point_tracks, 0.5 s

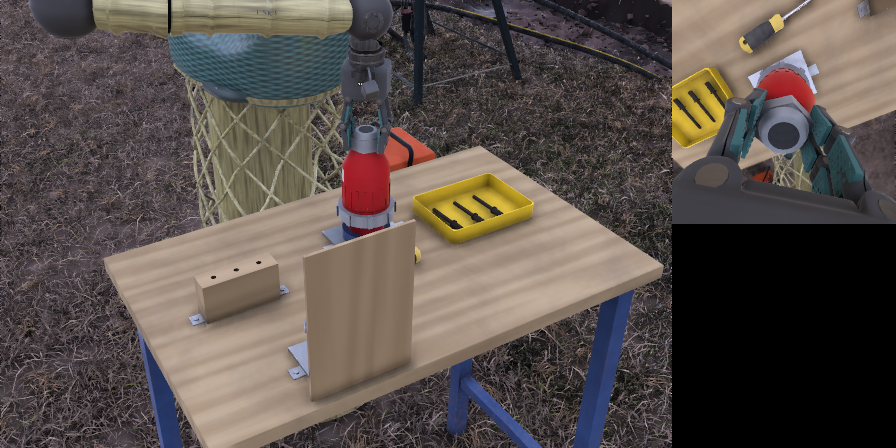R 55 -157 1511, 2 84 54, -97 -11 20, 50. Base. Camera 913, -2 -84 -54
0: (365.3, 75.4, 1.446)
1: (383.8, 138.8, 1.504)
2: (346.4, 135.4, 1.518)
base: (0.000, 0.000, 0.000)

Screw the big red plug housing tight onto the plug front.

0: (364.3, 75.9, 1.445)
1: (379.5, 140.7, 1.498)
2: (350.3, 134.1, 1.523)
